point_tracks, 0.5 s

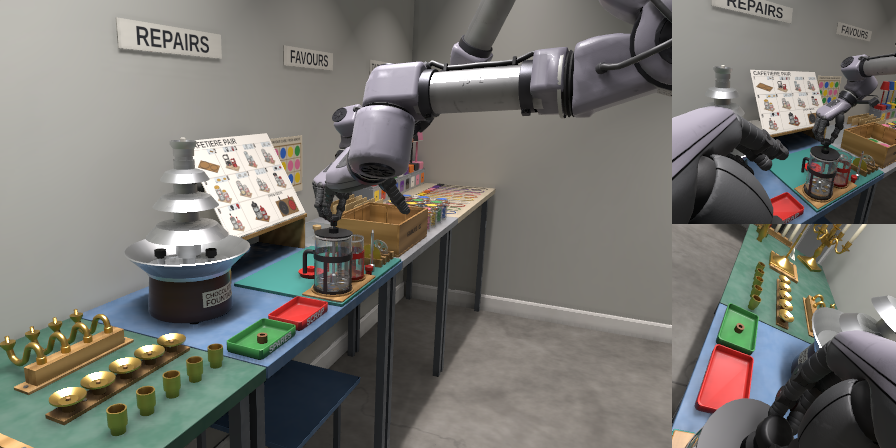R -7 -22 1390, -2 98 19, -72 12 -68, 18, tips 14 28 124, 22 62 126, 5 59 124, -12 43 56, -28 40 51. L 65 -49 878, 37 52 77, 68 41 -61, 96, tips 15 10 124, 26 -103 125, 5 -104 125, -16 -104 121, -39 -101 104. Base. Camera 513, 1 -97 -23
0: (332.8, 167.2, 1.367)
1: (337.4, 213.5, 1.403)
2: (326.6, 215.2, 1.377)
3: (0.014, 0.028, 0.124)
4: (0.022, 0.062, 0.126)
5: (0.005, 0.059, 0.124)
6: (-0.012, 0.043, 0.056)
7: (-0.028, 0.040, 0.051)
10: (349.4, 145.5, 0.786)
11: (402.8, 206.7, 0.842)
12: (350.3, 179.7, 0.913)
13: (0.015, 0.010, 0.124)
14: (0.026, -0.103, 0.125)
15: (0.005, -0.104, 0.125)
16: (-0.016, -0.104, 0.121)
17: (-0.039, -0.101, 0.104)
base: (0.000, 0.000, 0.000)

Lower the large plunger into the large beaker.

0: (332.5, 168.5, 1.367)
1: (335.3, 215.0, 1.399)
2: (328.3, 216.1, 1.383)
3: (0.015, 0.033, 0.123)
4: (0.022, 0.059, 0.125)
5: (0.005, 0.057, 0.123)
6: (-0.012, 0.042, 0.056)
7: (-0.027, 0.040, 0.051)
10: (349.3, 145.4, 0.786)
11: (402.8, 206.6, 0.842)
12: (350.3, 179.7, 0.913)
14: (0.026, -0.104, 0.125)
17: (-0.040, -0.101, 0.104)
